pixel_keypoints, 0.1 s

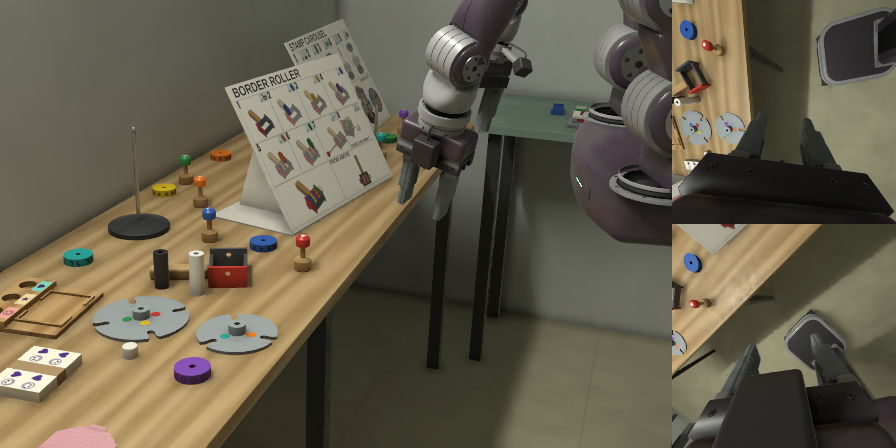R 232 -177 1599, -23 90 38, 73 -10 67, 74. L 123 -32 1281, -14 81 57, 83 41 -37, 46. Base. Camera 643, 2 -93 -36

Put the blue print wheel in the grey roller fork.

R649251500613350500646348500 L600351507605477503566450506
